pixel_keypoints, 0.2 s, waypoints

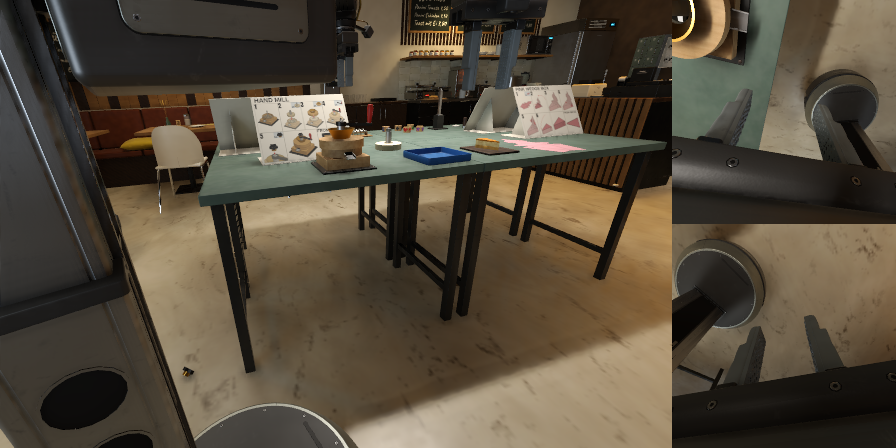R 220 -209 443, 4 92 40, 99 -8 9, 42. L 26 -420 899, 4 92 40, 29 37 -88, 63. Base. Camera 1049, -4 -92 -40

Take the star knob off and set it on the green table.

R663141504629288503669286503 L508219502513288502505290502 B459500500
